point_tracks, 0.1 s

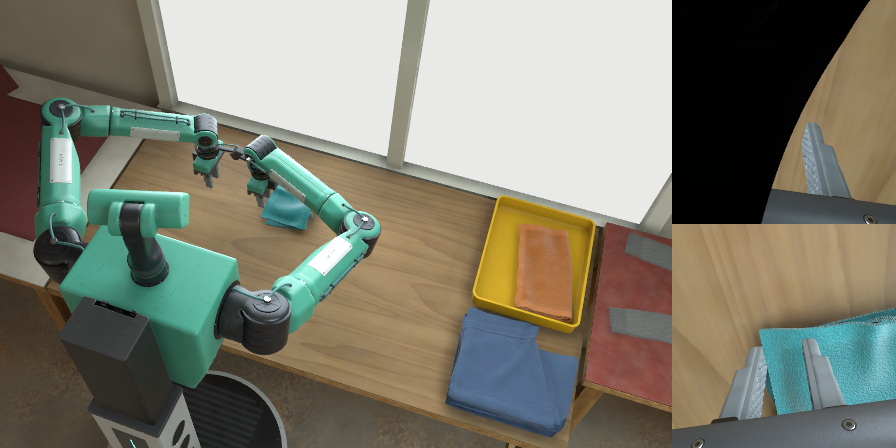R -214 -75 2168, -3 59 80, 36 -74 56, 29. L -370 -134 2177, -3 59 81, -34 75 -56, 30. Base. Camera 1780, 3 -59 -81
0: (261.1, 171.6, 2.071)
1: (259.6, 203.8, 2.154)
2: (266.5, 191.9, 2.182)
10: (207.1, 151.2, 2.080)
11: (207.7, 184.2, 2.163)
12: (215.1, 172.1, 2.191)
base: (0.000, 0.000, 0.000)

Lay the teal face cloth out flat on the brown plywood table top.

0: (260.9, 172.5, 2.073)
1: (259.5, 204.6, 2.156)
2: (266.4, 192.6, 2.184)
10: (207.0, 151.2, 2.080)
11: (207.7, 184.2, 2.163)
12: (215.0, 172.1, 2.191)
